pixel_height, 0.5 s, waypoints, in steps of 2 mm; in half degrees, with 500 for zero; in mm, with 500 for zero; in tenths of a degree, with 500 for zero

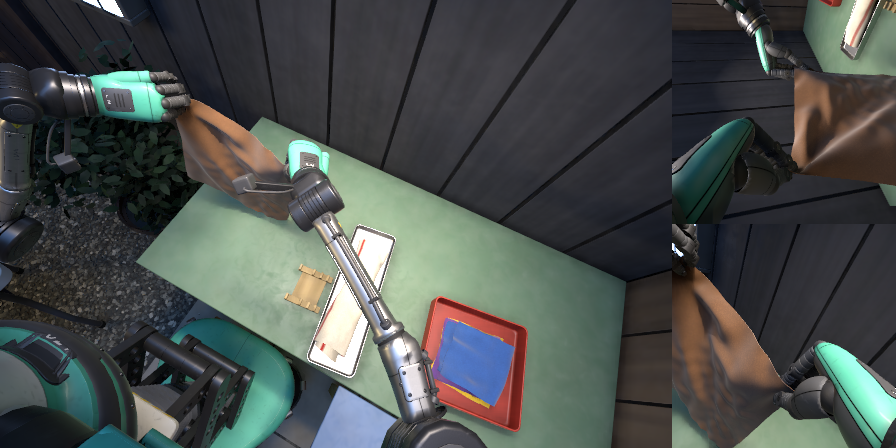R -67 523 369, -28 91 30, 9 -29 95, 0, tips 14 41 125, 20 51 126, 4 47 126, -12 47 122, -27 49 110. L -275 442 456, 27 60 75, -96 13 24, 0, tips 12 -43 124, 23 -47 124, 4 -51 127, -13 -47 122, -28 -48 109. Base. Camera 1560, 5 90 43, 100 -5 0

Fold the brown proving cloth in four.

R294164533503517475500t504523490i499486494m501493497r500500500l500500500 L188111546511511508501t506479491i497511495m501509495l500500500 B500500500
